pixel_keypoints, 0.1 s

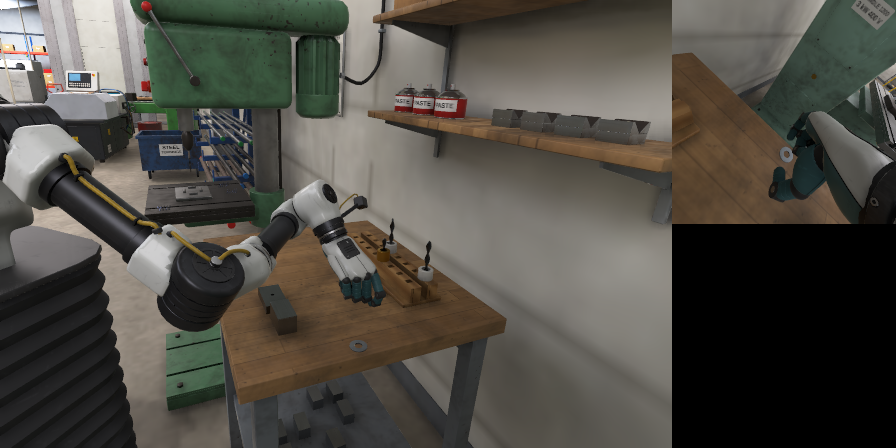R 51 157 791, 7 91 40, 61 27 -74, 29, tips 16 17 107, 16 77 108, 6 44 74, -10 40 66, -22 39 60. Camera 489, 3 -94 -34

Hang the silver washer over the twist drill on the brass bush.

R518555472517627473528643472t500500500i500500499m500500500r500500500l501500499
